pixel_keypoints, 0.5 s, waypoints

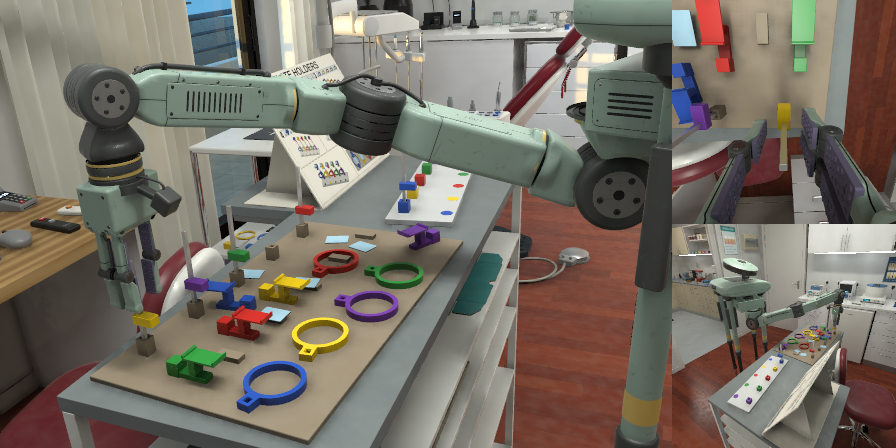R -251 81 830, 6 92 38, -46 36 -81, 36. Base. Camera 468, -7 -93 -37

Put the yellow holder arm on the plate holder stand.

R293500516323613515294643515 B500500500
